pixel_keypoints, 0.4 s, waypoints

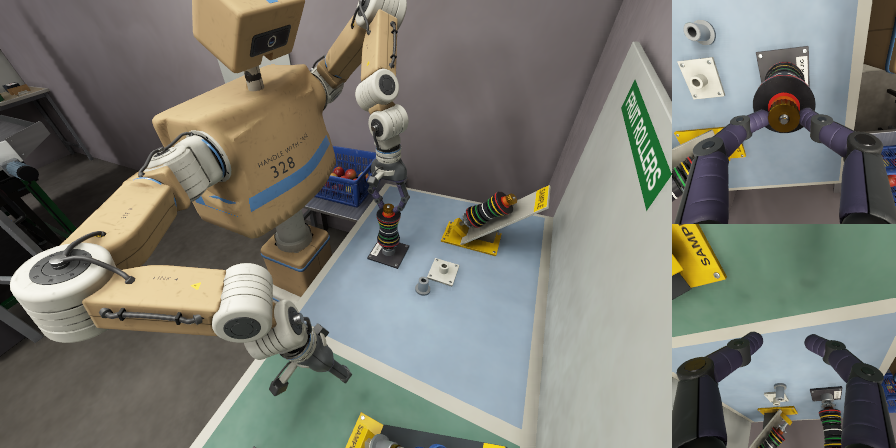R -6 271 611, 34 53 78, -70 -40 59, 39, tips 0 -28 146, 0 27 146. L 144 -49 835, 12 75 65, -83 -29 48, 25, tips 0 21 146, 0 -20 146. Base. Camera 704, -11 -75 -65

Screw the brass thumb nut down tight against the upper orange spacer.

R471682500505714503487688497t500500500i500500500 L551415500541471495561473504t500504500i500495500
